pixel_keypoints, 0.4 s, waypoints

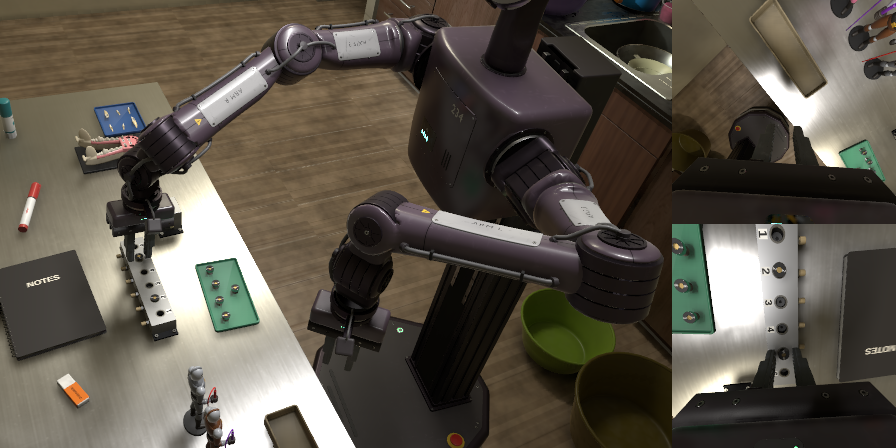R -375 54 1265, -22 74 63, -84 18 -51, 23. L 4 210 1042, -15 72 68, -95 -29 9, 25. Camera 1002, 15 -72 -68

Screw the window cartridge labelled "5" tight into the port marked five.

R306470500307530504299552495 L515626500
